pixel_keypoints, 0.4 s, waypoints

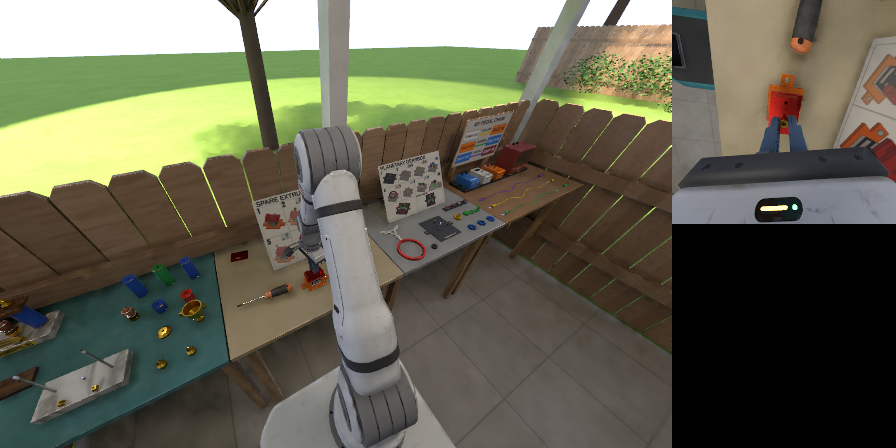R -84 169 857, 0 77 64, -65 -48 59, 12. Base. Camera 768, 0 -76 -65

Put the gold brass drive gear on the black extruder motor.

R475535512479570515476566507 B500500500
